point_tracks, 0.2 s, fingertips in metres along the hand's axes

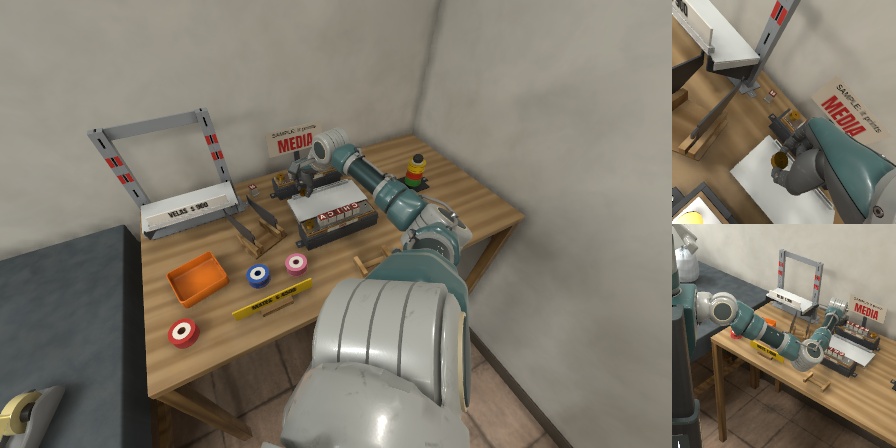R -97 -101 848, -1 68 73, -69 -53 49, 10, tips 15 30 124, 15 66 125, 7 45 63, -10 42 57, -22 42 51. Base. Head -72 47. Camera 1445, 0 -68 -73
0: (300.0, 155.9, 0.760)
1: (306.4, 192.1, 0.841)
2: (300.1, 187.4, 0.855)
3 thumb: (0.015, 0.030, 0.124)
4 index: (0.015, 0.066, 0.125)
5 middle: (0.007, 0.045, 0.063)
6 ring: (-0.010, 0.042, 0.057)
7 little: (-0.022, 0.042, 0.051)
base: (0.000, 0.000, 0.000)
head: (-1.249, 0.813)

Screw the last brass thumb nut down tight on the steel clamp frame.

0: (318.0, 153.0, 0.744)
1: (321.9, 189.3, 0.828)
2: (316.7, 186.6, 0.836)
3 thumb: (0.016, 0.040, 0.121)
4 index: (0.017, 0.056, 0.123)
6 ring: (-0.011, 0.042, 0.056)
7 little: (-0.021, 0.041, 0.052)
head: (-1.247, 0.813)
